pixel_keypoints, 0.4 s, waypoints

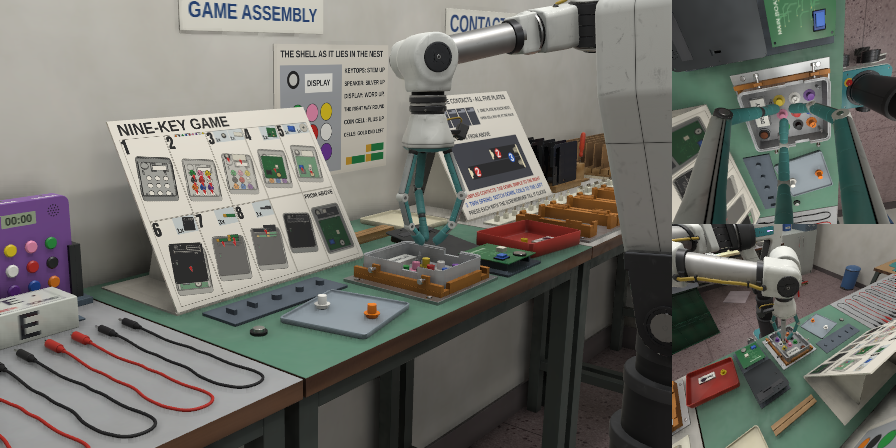R 151 22 1274, 2 98 18, 16 17 -97, 17, tips 0 -15 199, 13 7 199, -13 7 199. Camera 1151, 1 -98 -22

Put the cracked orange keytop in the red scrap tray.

R602405451592517444602521456t500506498i492495497m507496498
